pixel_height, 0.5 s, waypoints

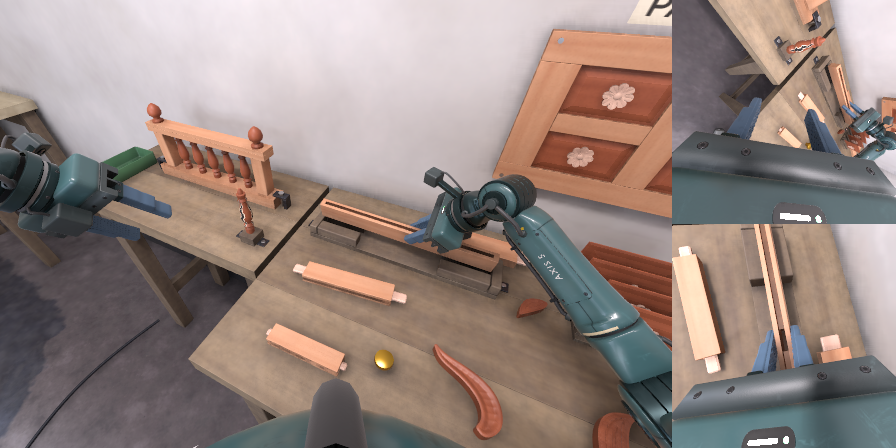R 162 426 444, -44 78 45, 43 -25 87, 20. L -288 296 334, 43 79 43, 84 -53 13, 62. Base. Head 0 42. Camera 502, 0 67 74, 100 0 0

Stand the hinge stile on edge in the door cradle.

R414237068500500498481 L145221207 B500500500 E500499
